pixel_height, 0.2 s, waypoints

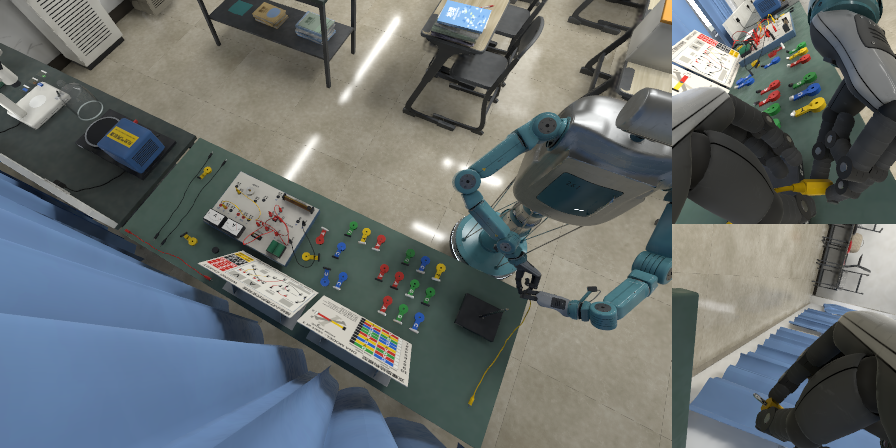R 688 1247 216, -10 57 -81, 99 0 -12, 1, tips 16 34 125, 16 58 125, 6 44 66. L 688 1217 191, -13 96 25, 95 19 -24, 25, tips 15 -27 125, 24 -66 125, 6 -67 125. Base. Camera 1378, -4 92 38, 100 5 0

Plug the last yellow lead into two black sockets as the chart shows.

R523290130502501500499t500506498i501496499m500500500 L527296150500500500501t500500500i500500500m500500500 B500500500
